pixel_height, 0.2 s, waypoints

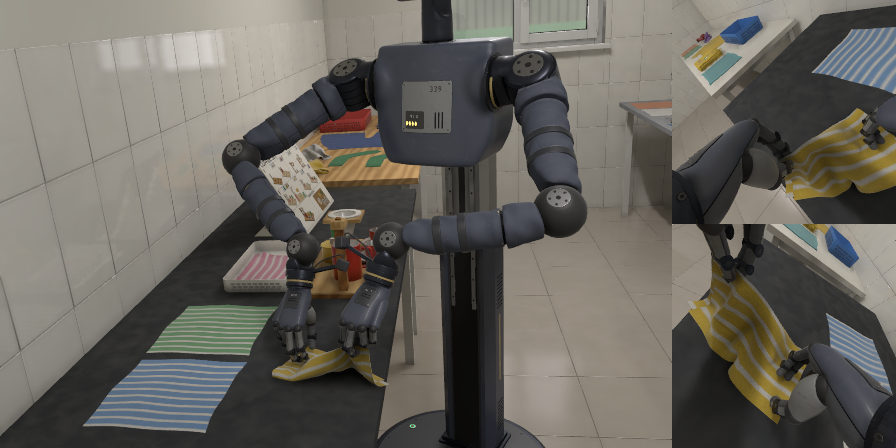R -121 685 1244, 12 99 9, -41 13 -90, 31, tips 15 24 124, 24 69 126, 7 70 125, -10 40 66, -22 40 59. L -14 618 1119, -8 98 19, 55 -12 83, 0, tips 17 -43 122, 22 -57 125, 8 -54 124, -10 -43 56, -22 -42 51. Base. Camera 706, -3 31 95, 100 8 0

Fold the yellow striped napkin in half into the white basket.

R304342042500500500504t500498501i501500500m500502500r500499499l500500500 L354346089499500501500t503475487i498516493m498511494r500500500l500500500 B500500500
